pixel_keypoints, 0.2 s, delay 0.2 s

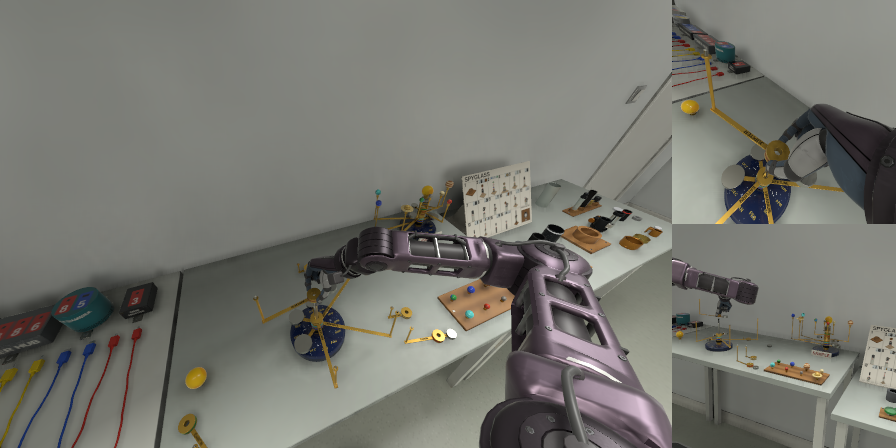R -50 154 518, -28 88 39, -65 -47 59, 16, tips 13 17 105, 13 56 105, 5 37 53, -9 36 47, -18 35 43. Base. Camera 636, 0 -78 -63

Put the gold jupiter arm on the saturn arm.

R491539519480607528474598510t501517496i502483495m500500500r500500500l501499501 B500500500
